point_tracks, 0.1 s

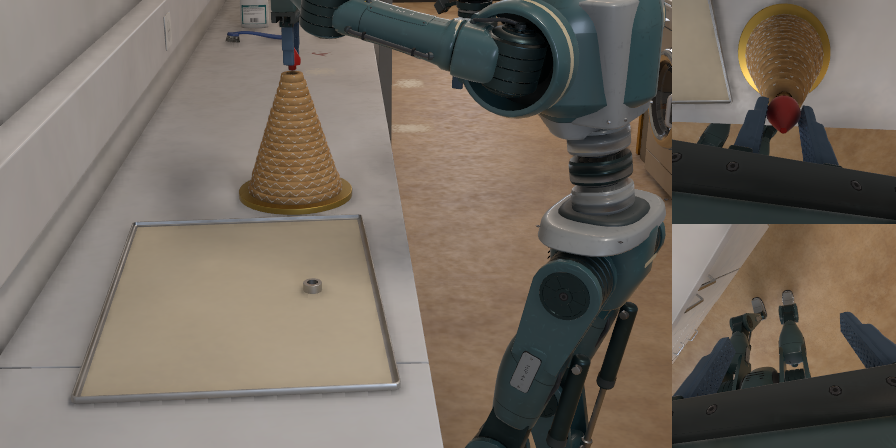R 273 -296 2001, 1 93 37, 57 -31 76, 110. L -86 -322 1917, 1 93 37, 18 -36 91, 33. Base. Camera 689, -1 -93 -37
0: (473.0, 15.5, 1.957)
1: (455.4, 82.2, 1.951)
2: (485.4, 69.3, 2.050)
10: (288.3, -7.8, 1.872)
11: (293.3, 52.7, 1.941)
12: (287.1, 58.4, 1.893)
base: (0.000, 0.000, 0.000)

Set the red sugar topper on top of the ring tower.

10: (287.7, -5.5, 1.874)
11: (292.4, 55.0, 1.940)
12: (286.7, 60.4, 1.896)
